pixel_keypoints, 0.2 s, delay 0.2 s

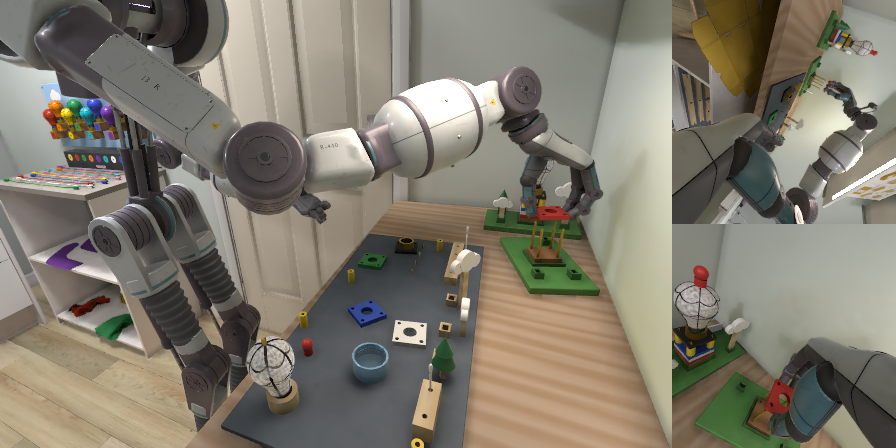R 437 -32 706, 7 91 40, 98 0 -18, 48, tips 21 23 153, 30 91 155, 6 91 154. L -76 -93 907, 6 -27 -96, -64 -75 17, 119, tips 21 14 152, 30 -130 154, 6 -130 154. Base. Camera 415, -7 -91 -40

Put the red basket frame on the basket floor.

R723397506699483504727483507t501510499i500493499m500497500 L471468500454416500487474500t500500500 B500500500
